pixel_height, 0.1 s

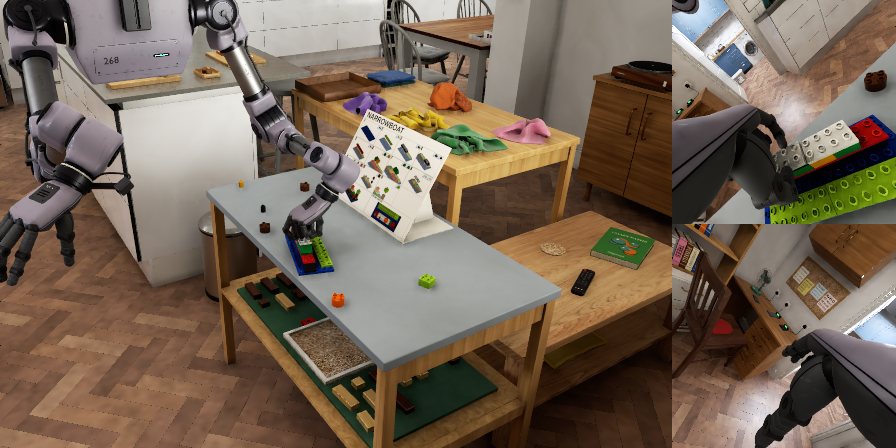R -473 528 854, -21 96 -20, -42 -27 -87, 96, tips 15 -12 123, 26 105 124, 5 106 125, -16 106 122, -40 102 103. L -78 812 1461, 1 100 0, 93 0 37, 14, tips 16 -25 109, 23 -66 110, 5 -44 65, -12 -42 57, -28 -39 52. Base. Camera 869, 0 46 89, 100 -1 0

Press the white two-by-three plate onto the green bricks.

R039266340t500500500i500500500r500500500 L303240056500500500486t501496499i500504498m500500500r500500500l500501501
